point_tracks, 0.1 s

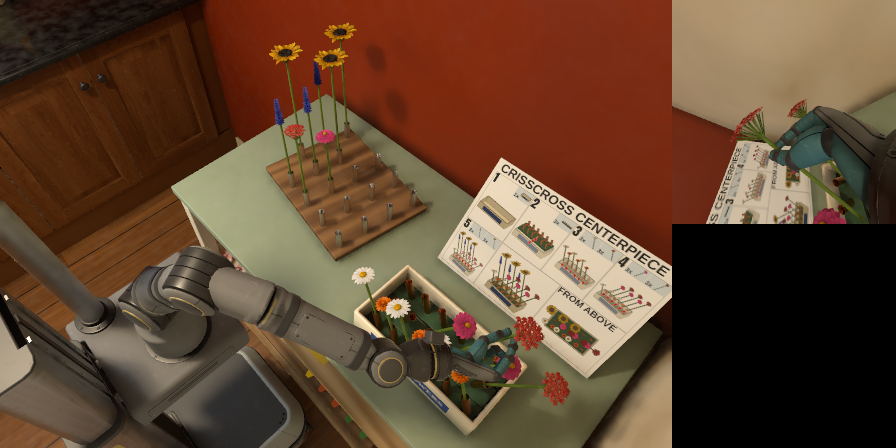R 287 189 763, 76 -57 32, 63 77 -12, 0, tips 13 32 104, 14 47 105, 5 36 57. Base. Camera 1017, -1 -58 -81
0: (459.8, 386.3, 0.725)
1: (504.0, 332.0, 0.765)
2: (512.1, 341.6, 0.762)
3: (0.013, 0.032, 0.104)
4: (0.014, 0.047, 0.105)
5: (0.005, 0.036, 0.057)
base: (0.000, 0.000, 0.000)

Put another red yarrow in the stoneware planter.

0: (457.6, 385.7, 0.735)
1: (500.8, 332.1, 0.776)
2: (508.5, 341.6, 0.775)
3: (0.014, 0.035, 0.103)
4: (0.014, 0.043, 0.104)
